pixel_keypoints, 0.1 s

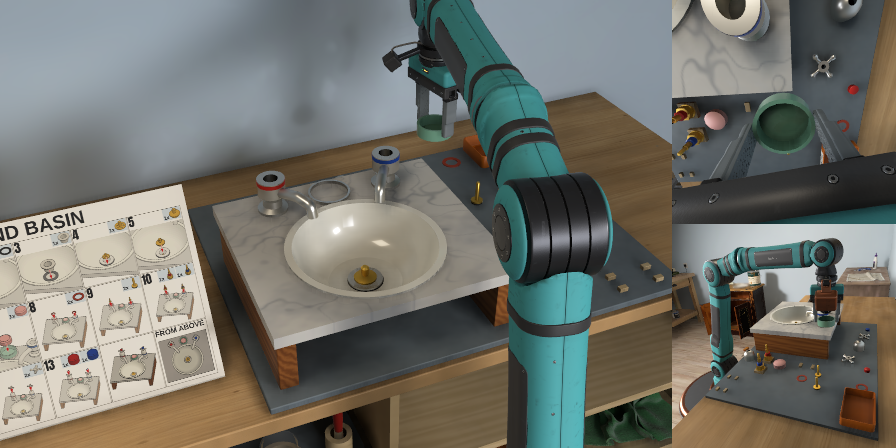R 178 -184 1485, 4 81 58, -51 -48 71, 64. Camera 924, -3 -81 -58

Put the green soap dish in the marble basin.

R569246475580355477556327476
